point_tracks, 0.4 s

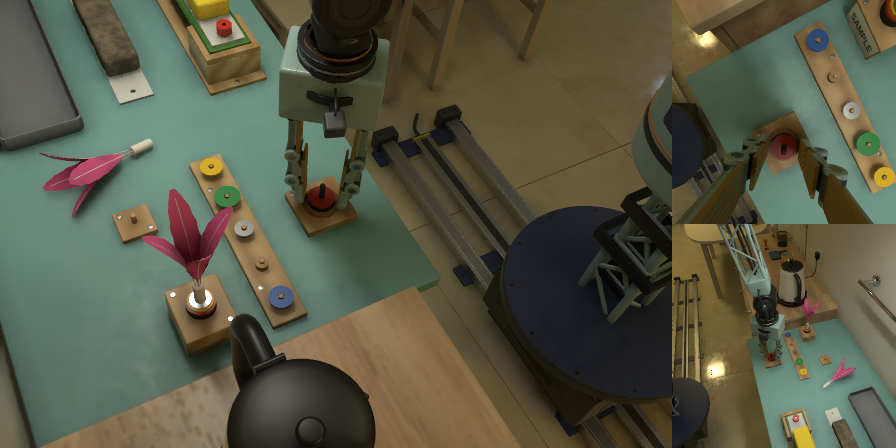R -19 -53 994, -8 58 81, -99 -15 1, 47. Base. Camera 829, 8 -58 -81
0: (327.8, 126.2, 0.897)
1: (345.2, 189.1, 0.994)
2: (297.9, 181.8, 0.994)
base: (0.000, 0.000, 0.000)

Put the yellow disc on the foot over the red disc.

0: (298.1, 93.4, 0.867)
1: (318.0, 161.4, 0.964)
2: (271.4, 154.3, 0.964)
